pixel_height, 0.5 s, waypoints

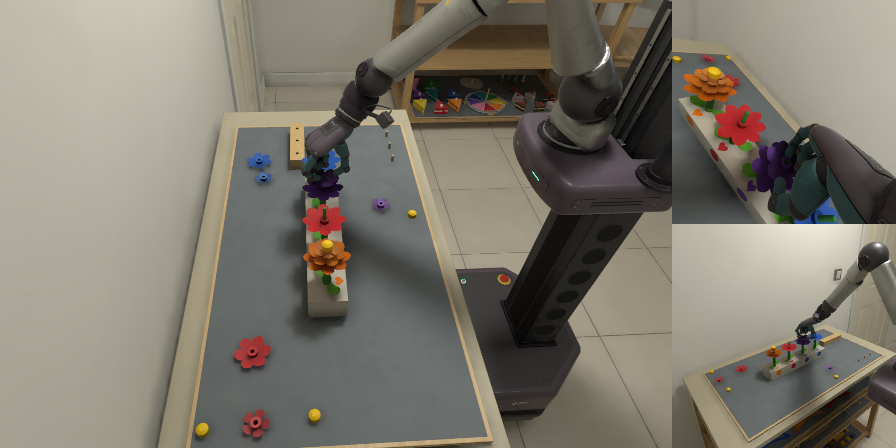R -8 655 772, 1 100 -8, -91 -2 -42, 18, tips 18 23 107, 17 69 108, 6 44 66, -10 41 59, -22 41 53. Base. Camera 819, 1 72 70, 100 -2 0

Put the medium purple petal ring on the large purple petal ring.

R325183150500500500497t500502499i501496499m500500500r500500500l500500500 B500500500
